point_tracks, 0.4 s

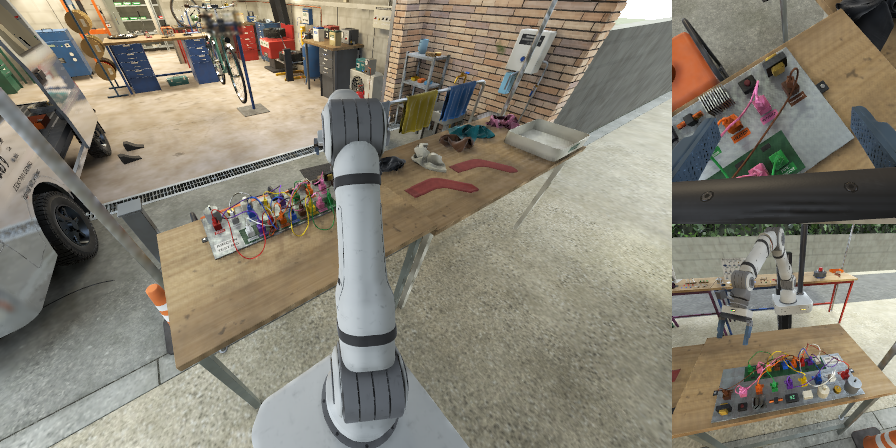R -11 -285 943, -3 12 99, 100 -4 3, 109. Base. Camera 708, 0 -72 -70
0: (332.9, 134.8, 0.824)
1: (315.6, 150.3, 0.941)
2: (348.8, 149.2, 0.945)
base: (0.000, 0.000, 0.000)

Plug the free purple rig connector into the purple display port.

0: (334.6, 134.4, 0.825)
1: (317.2, 149.9, 0.942)
2: (350.4, 148.8, 0.946)
